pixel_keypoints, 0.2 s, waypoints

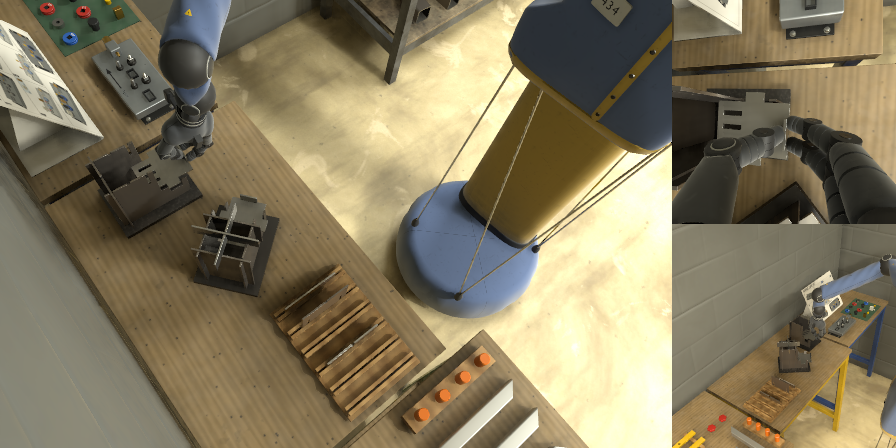R -357 -167 1231, -35 29 89, 79 -42 45, 0, tips 0 -9 175, 15 11 178, -15 13 178. Base. Camera 1187, 8 -41 -91

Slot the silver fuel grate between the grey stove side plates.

R352356500342394499350389499t500519490i500483492m500479491 B500500500
